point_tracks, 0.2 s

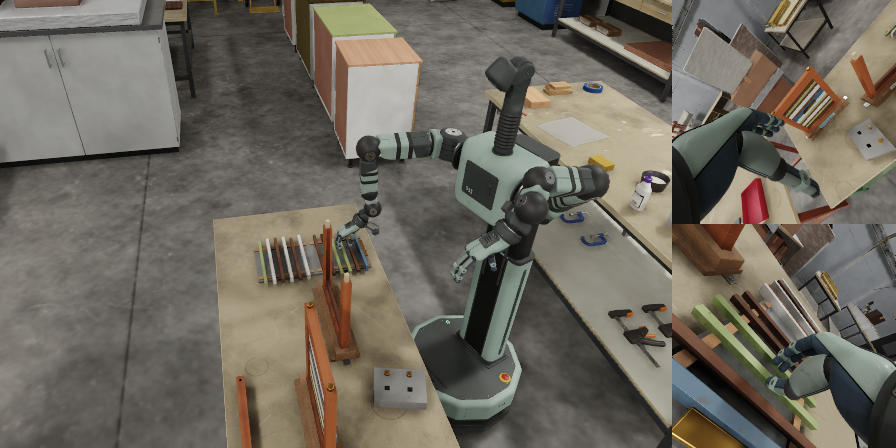R 33 92 2148, -11 80 58, -97 4 -24, 16, tips 12 25 104, 20 53 106, 5 53 105, -8 34 56. L 329 110 1258, -1 79 61, 98 -13 18, 81, tips 13 10 103, 18 -89 104, 3 -89 105, -11 -90 102. Base. Camera 1422, 2 -79 -61
0: (346.8, 221.8, 2.079)
1: (347.4, 245.4, 2.153)
2: (338.8, 245.9, 2.144)
3: (0.012, 0.025, 0.104)
4: (0.020, 0.053, 0.106)
5: (0.005, 0.053, 0.105)
6: (-0.008, 0.034, 0.056)
10: (482.5, 229.7, 1.186)
11: (493.0, 266.5, 1.267)
12: (453.6, 272.5, 1.249)
13: (0.013, 0.010, 0.103)
14: (0.018, -0.089, 0.104)
15: (0.003, -0.089, 0.105)
16: (-0.011, -0.090, 0.102)
base: (0.000, 0.000, 0.000)

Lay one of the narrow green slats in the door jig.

0: (346.8, 222.2, 2.080)
1: (347.4, 245.9, 2.154)
2: (338.8, 246.3, 2.146)
3: (0.012, 0.025, 0.105)
4: (0.020, 0.054, 0.106)
6: (-0.009, 0.034, 0.055)
10: (482.5, 229.7, 1.186)
11: (493.0, 266.5, 1.267)
12: (453.6, 272.4, 1.249)
